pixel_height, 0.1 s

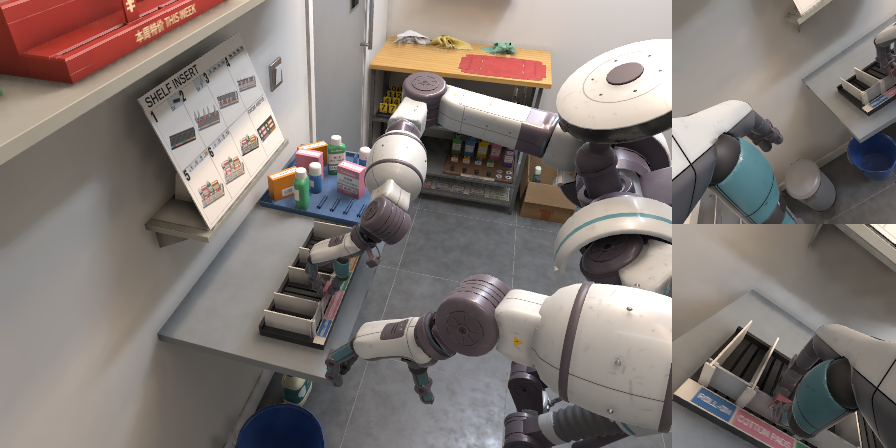R -23 891 915, -6 100 1, -96 -6 28, 3, tips 22 47 153, 29 70 155, 6 71 154. L 75 710 512, 0 100 0, 95 0 -33, 119, tips 22 14 152, 30 -130 154, 6 -130 154. Base. Camera 972, 0 61 80, 100 0 0

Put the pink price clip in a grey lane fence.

R326288076500500500497t503523491i499485494m500493497 L382381262 B500500500
